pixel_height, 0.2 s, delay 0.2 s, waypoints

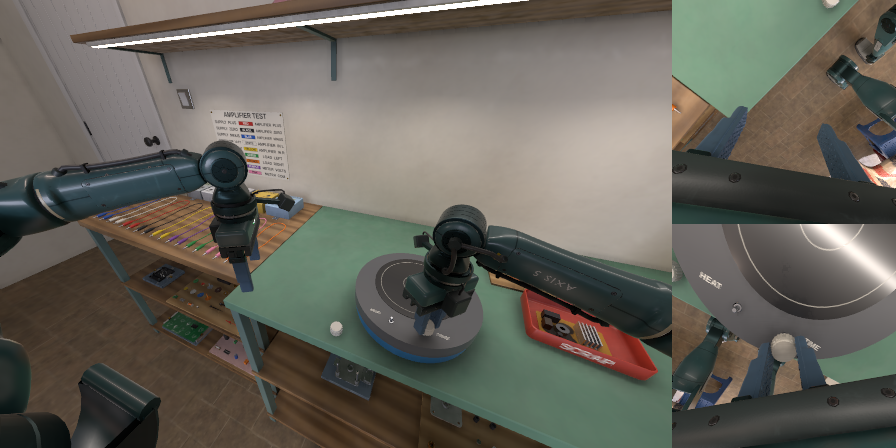R 174 379 268, -1 100 0, 93 1 37, 26. L -169 305 337, -1 100 0, 16 0 -99, 80. Base. Camera 481, 0 51 86, 100 0 0

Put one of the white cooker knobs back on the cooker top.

R425324093499500500476 L250268176500502500500 B500500500
